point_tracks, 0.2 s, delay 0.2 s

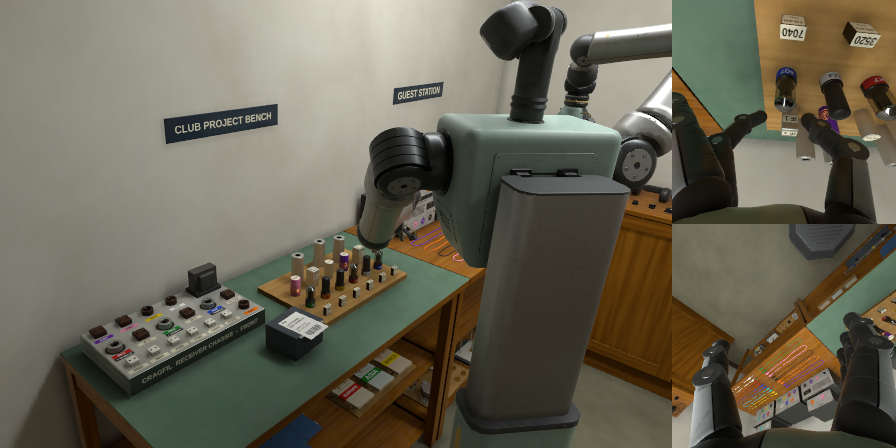R 641 -185 1402, -4 92 38, -99 2 -15, 126, tips 0 -75 145, 23 74 147, 0 74 147, -23 74 147. L 155 77 1749, -35 72 60, -65 28 -71, 39, tips 0 29 145, 23 -102 129, 0 -28 146, -23 -102 130. Base. Camera 845, 4 -92 -38
0: (572.2, 114.5, 1.356)
1: (586.5, 157.4, 1.413)
2: (538.6, 157.4, 1.391)
3: (0.000, -0.075, 0.145)
4: (0.023, 0.074, 0.147)
5: (0.000, 0.074, 0.147)
6: (-0.023, 0.074, 0.147)
10: (393.4, 220.2, 1.678)
11: (374.2, 247.6, 1.728)
12: (384.0, 242.4, 1.770)
13: (0.000, 0.029, 0.145)
14: (0.023, -0.102, 0.129)
15: (0.000, -0.028, 0.146)
16: (-0.023, -0.102, 0.130)
base: (0.000, 0.000, 0.000)

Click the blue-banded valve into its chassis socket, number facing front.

0: (572.1, 114.5, 1.356)
1: (586.4, 157.4, 1.413)
2: (538.5, 157.4, 1.391)
10: (393.0, 227.4, 1.688)
11: (375.2, 253.8, 1.744)
12: (382.5, 249.8, 1.776)
13: (0.000, 0.026, 0.145)
14: (0.023, -0.102, 0.128)
15: (0.000, -0.025, 0.146)
16: (-0.023, -0.102, 0.129)
